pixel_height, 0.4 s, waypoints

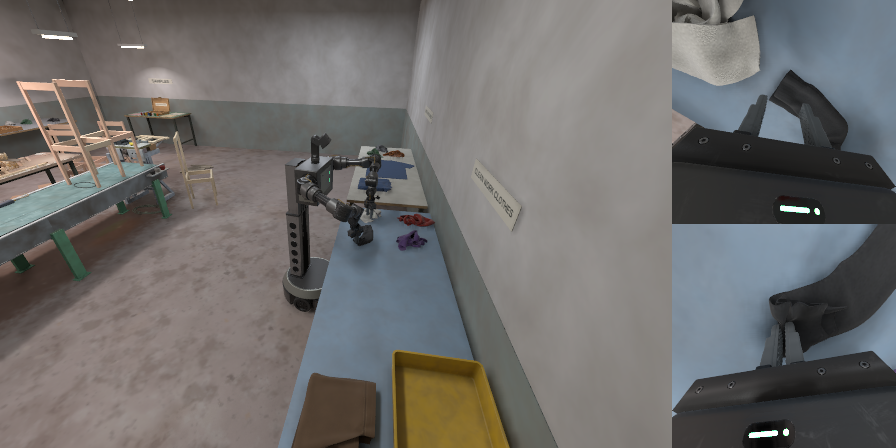R 178 1160 1733, 16 98 10, 82 -19 54, 6. L 289 1070 1981, 0 100 0, 42 0 -91, 46. Base. Camera 1180, 1 50 86, 100 -2 0

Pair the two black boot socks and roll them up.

R357238039500500500495 L368214107496511500503 B500500500
